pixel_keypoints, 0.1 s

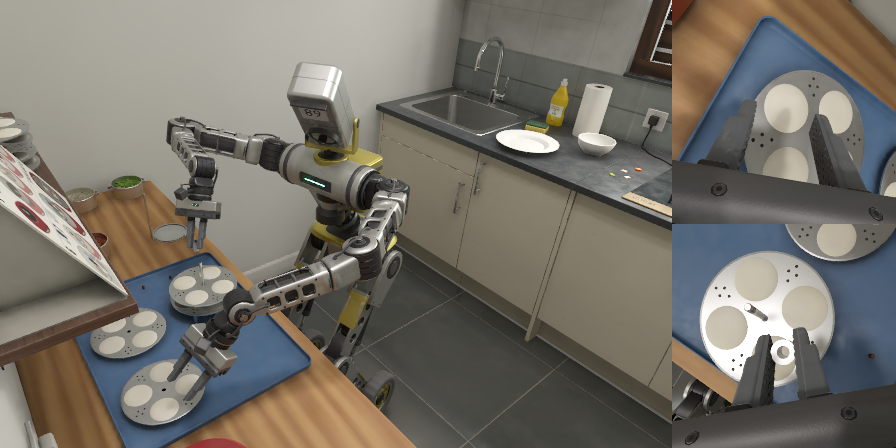R -383 55 1350, -10 99 3, -99 -10 10, 17. L -322 337 1039, -59 80 9, -74 -59 32, 46. Base. Camera 931, 3 -85 -52

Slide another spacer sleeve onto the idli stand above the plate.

R369468472367537472357533474 L379672500 B500500500
